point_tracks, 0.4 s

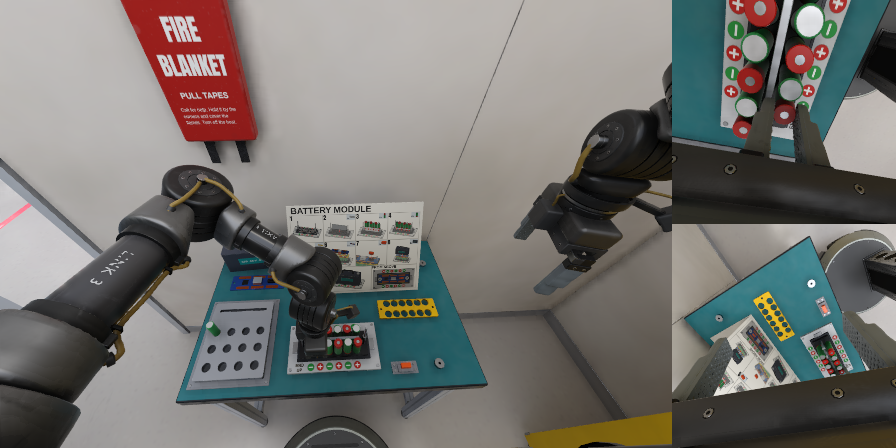R 344 60 415, 0 71 70, -25 68 -69, 110. L -45 305 605, 0 71 70, 5 70 -71, 20. Base. Head -2 45. Camera 710, 0 -71 -70
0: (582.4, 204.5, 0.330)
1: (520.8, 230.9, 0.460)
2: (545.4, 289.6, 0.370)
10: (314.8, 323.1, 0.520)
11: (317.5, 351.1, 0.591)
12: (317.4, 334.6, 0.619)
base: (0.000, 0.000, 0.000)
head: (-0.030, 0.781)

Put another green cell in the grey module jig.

0: (582.2, 204.5, 0.331)
1: (520.7, 230.8, 0.460)
2: (545.2, 289.5, 0.370)
10: (314.9, 323.3, 0.521)
11: (317.6, 354.5, 0.586)
12: (317.5, 331.8, 0.625)
